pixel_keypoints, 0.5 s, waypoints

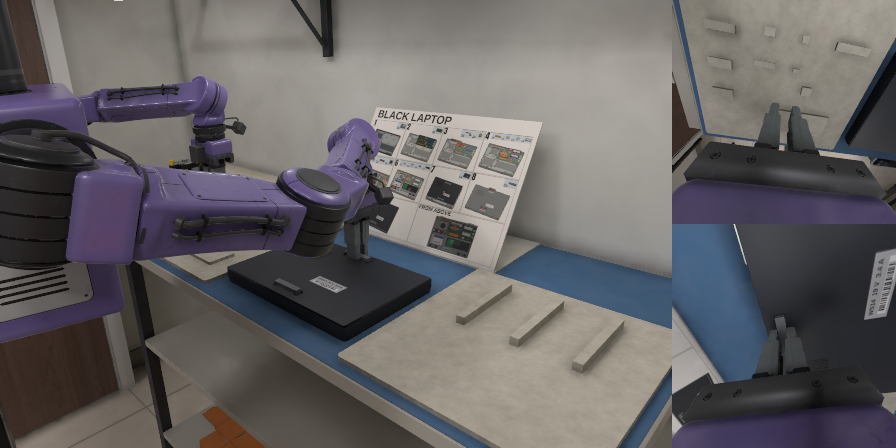R 41 51 1014, 5 94 35, -72 28 -64, 11. L -266 -70 1170, 4 94 35, 69 23 -68, 16. Base. Camera 445, -4 -94 -35

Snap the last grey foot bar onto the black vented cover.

R518448499524533495517538502 L375373502386455501377450501 B500501500
